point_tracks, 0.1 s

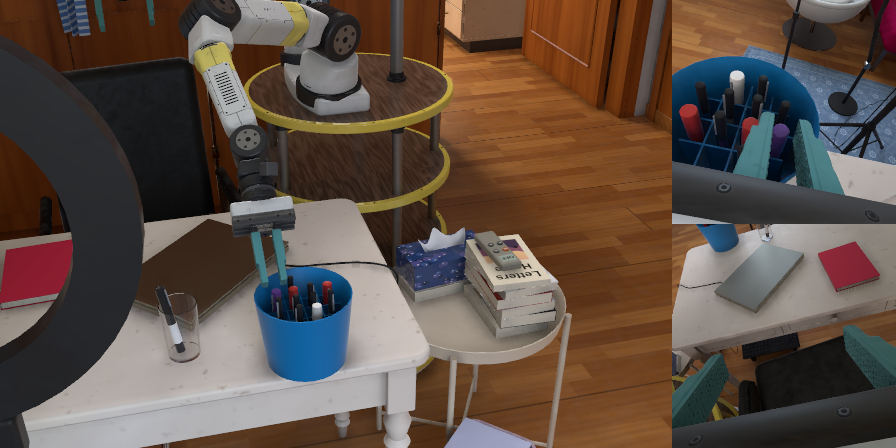R -521 -504 1992, 21 91 -36, -97 16 -17, 110. L -108 92 1379, 19 88 -42, -98 13 -18, 21. Camera 1651, -3 -87 -49
0: (120.4, -17.3, 2.035)
1: (152.3, 18.0, 2.003)
2: (99.3, 24.3, 1.981)
10: (261.7, 215.3, 1.430)
11: (260.7, 278.2, 1.376)
12: (284.2, 274.8, 1.383)

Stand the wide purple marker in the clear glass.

0: (120.3, -17.2, 2.035)
1: (152.2, 18.1, 2.003)
2: (99.2, 24.3, 1.981)
10: (262.4, 223.2, 1.426)
11: (261.4, 286.6, 1.372)
12: (284.9, 283.2, 1.379)
